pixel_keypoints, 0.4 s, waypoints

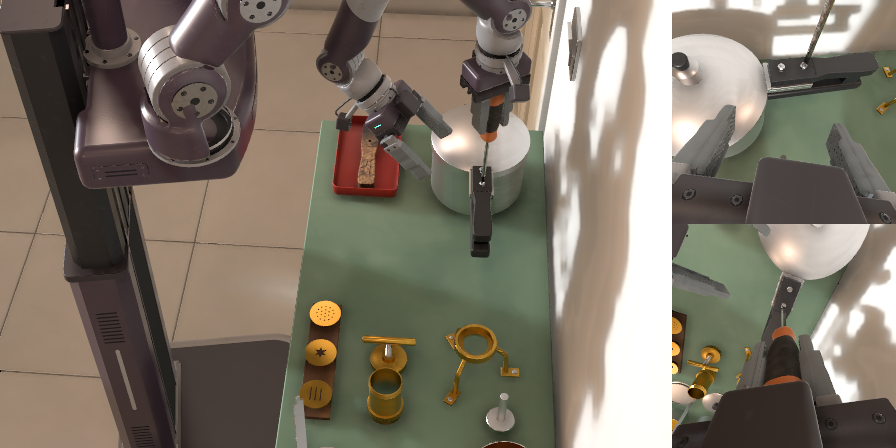R 242 -164 1756, 2 65 76, 90 -35 28, 30. L 162 -124 1887, 69 65 32, -39 71 -59, 93. Base. Camera 1534, -2 -65 -76

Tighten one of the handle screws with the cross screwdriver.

R658261503646359501659336505 L546317500583423500606356500 B500500500
